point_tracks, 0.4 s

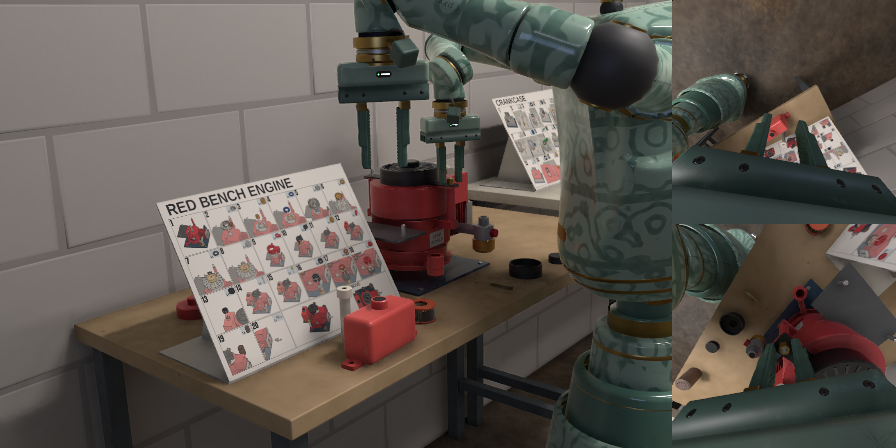R 231 -96 1522, 5 97 25, -98 9 -15, 22. L 62 -85 966, 4 97 25, -100 5 -2, 34. Base. Camera 1263, -5 -97 -24
0: (448.9, 115.8, 1.493)
1: (459.5, 174.7, 1.525)
2: (439.5, 176.3, 1.519)
10: (380.7, 61.1, 0.937)
11: (362.1, 157.9, 0.966)
12: (404.5, 155.9, 0.967)
base: (0.000, 0.000, 0.000)

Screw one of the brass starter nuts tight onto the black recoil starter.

0: (448.9, 116.0, 1.494)
1: (452.9, 173.9, 1.541)
2: (445.6, 177.7, 1.505)
10: (380.7, 61.0, 0.937)
11: (362.1, 157.9, 0.966)
12: (404.6, 155.9, 0.967)
